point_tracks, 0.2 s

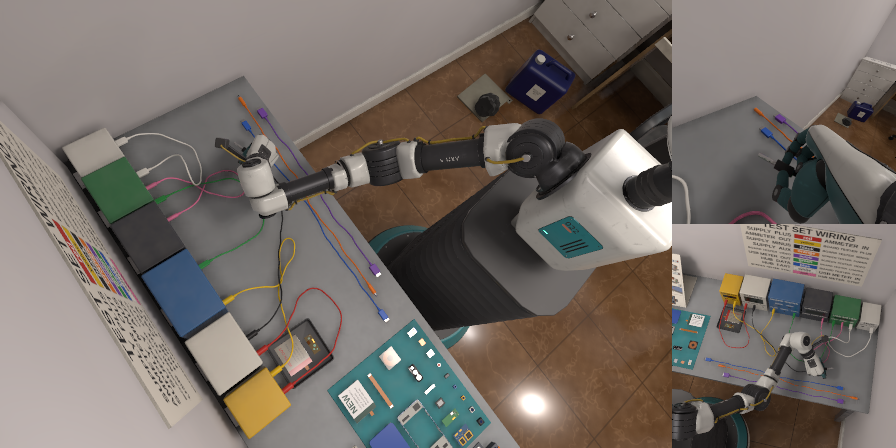R -243 -192 1150, -53 4 85, 49 -80 34, 2, tips 18 34 106, 19 58 108, 7 45 63, -10 41 56, -22 42 51. Base. Camera 1118, 18 -29 -94
0: (262.7, 143.9, 1.049)
1: (243.6, 155.5, 1.147)
2: (248.1, 149.6, 1.154)
3: (0.018, 0.034, 0.106)
4: (0.019, 0.058, 0.108)
5: (0.007, 0.045, 0.063)
6: (-0.010, 0.041, 0.056)
7: (-0.022, 0.042, 0.051)
base: (0.000, 0.000, 0.000)

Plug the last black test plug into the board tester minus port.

0: (264.9, 154.3, 1.029)
1: (244.5, 168.1, 1.125)
2: (247.7, 161.9, 1.132)
3: (0.020, 0.046, 0.100)
4: (0.021, 0.046, 0.101)
5: (0.007, 0.045, 0.062)
6: (-0.010, 0.043, 0.056)
7: (-0.021, 0.042, 0.050)
